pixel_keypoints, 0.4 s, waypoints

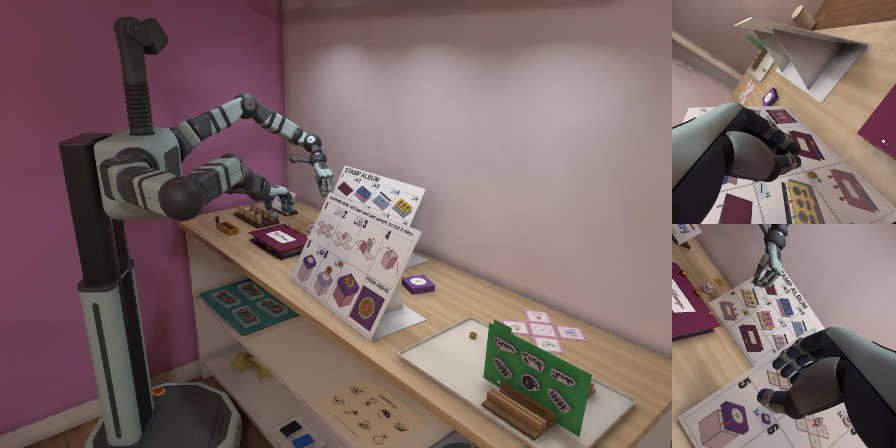R -164 -34 1427, 20 80 57, 58 -57 59, 25, tips 13 21 104, 18 58 105, 3 58 105, -10 58 102. L -48 -111 1784, 3 97 25, -47 -21 86, 0, tips 10 -35 104, 16 -46 106, 4 -45 103, -8 -34 56. Base. Camera 690, 0 -94 -34

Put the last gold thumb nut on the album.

R432430500438489498449474502t500501500i500501500m500500500r500499500 L489387491490436488495436493t500499500i500500501m500500499r500500500 B500500500
